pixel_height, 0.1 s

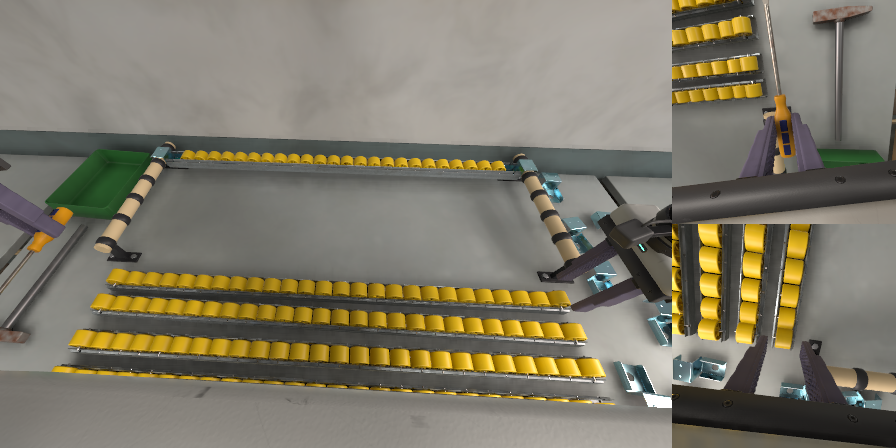R 428 452 178, 0 100 0, 6 0 100, 47. L -513 383 263, 13 99 -2, -99 13 2, 22. Base. Head 3 54. Camera 524, 0 81 58, 100 0 0

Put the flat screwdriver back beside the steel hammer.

R574289073 L055244087501504509479 B500500500 E501500
